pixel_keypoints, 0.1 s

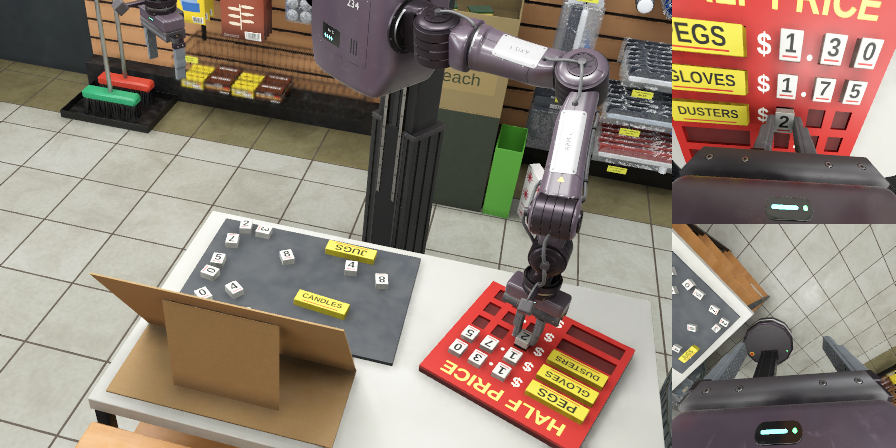R -371 -352 1635, -5 78 62, -63 -50 59, 110. L 366 212 1439, -5 78 62, -80 -40 44, 25. Base. Camera 1084, 5 -78 -62

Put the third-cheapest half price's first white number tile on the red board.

R325180500346276500316242500 L701596501679657499695670503 B500500500
